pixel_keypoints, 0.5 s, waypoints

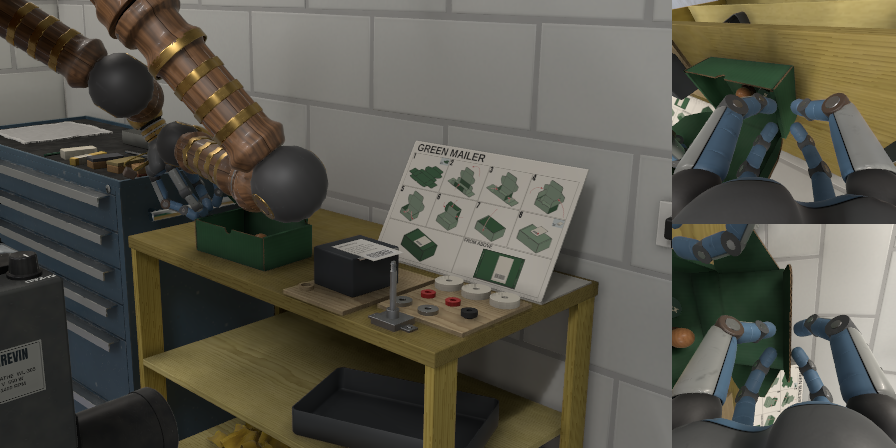R -157 -143 1856, 44 0 90, 74 -56 -37, 39, tips 0 -30 179, 32 0 178, 1 29 178, -29 0 178. L -289 -38 1955, 52 84 12, -85 51 13, 35, tips 0 27 179, 28 0 179, 0 -27 179, -27 0 179. Base. Camera 573, 0 -96 -27

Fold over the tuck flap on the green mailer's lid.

R384376479400406482429374480t500490500i508500501m499510501r490500501 L338409500356489501378468500t500500501i512523503m500500500r500500500 B500500500
